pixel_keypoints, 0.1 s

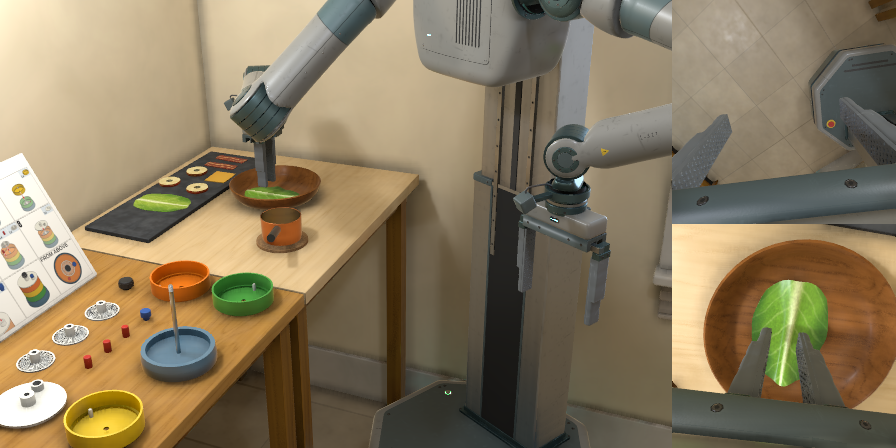R -176 -114 2203, 3 91 42, 43 -39 81, 30. L 364 124 1425, 3 91 42, -60 -32 74, 128. Base. Camera 877, -3 -91 -42

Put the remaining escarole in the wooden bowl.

R403354492402427492411417493 L724513500 B500500500
